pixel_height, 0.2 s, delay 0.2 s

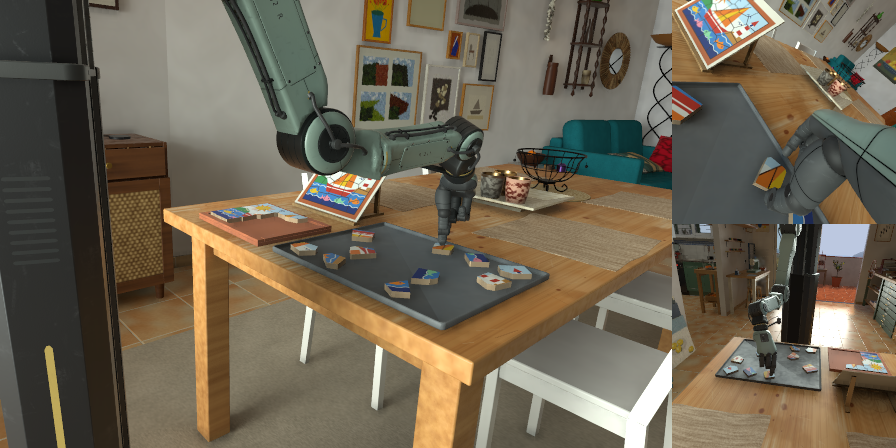R 271 319 1100, 0 100 0, 33 0 94, 37, tips 19 18 149, 19 94 150, 8 53 89, -13 48 80. Base. Camera 371, 1 27 96, 100 -5 0

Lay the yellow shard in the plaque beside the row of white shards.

R444233049500500499501i500500500m500500500r500500500 B500500500
